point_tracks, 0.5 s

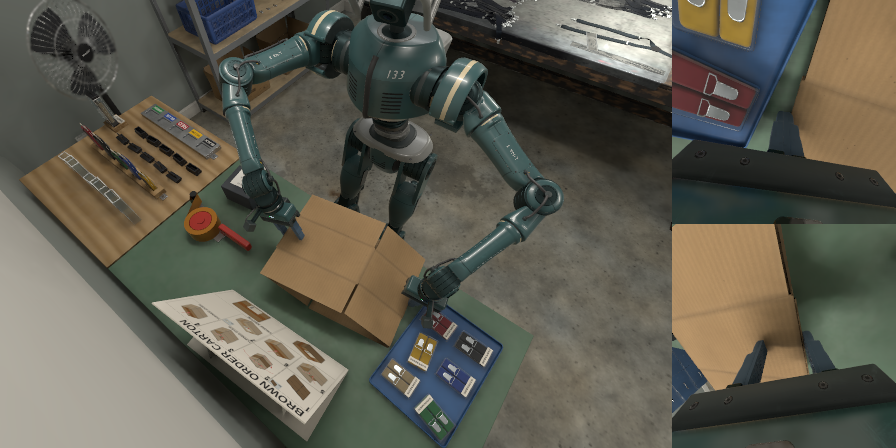R -129 28 987, 34 62 71, -83 -17 54, 51. L 225 230 974, -15 44 88, -88 -46 8, 0. Base. Camera 1830, -3 -52 -85
0: (272.8, 205.9, 0.902)
1: (300.8, 234.7, 0.968)
2: (282.8, 230.4, 1.006)
10: (427.7, 290.6, 0.868)
11: (408.4, 299.6, 0.975)
12: (414.6, 302.9, 0.973)
base: (0.000, 0.000, 0.000)

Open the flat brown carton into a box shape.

0: (272.2, 198.8, 0.862)
1: (300.6, 228.7, 0.931)
2: (284.2, 225.2, 0.964)
10: (429.8, 295.0, 0.875)
11: (399.0, 295.7, 0.975)
12: (403.9, 299.4, 0.980)
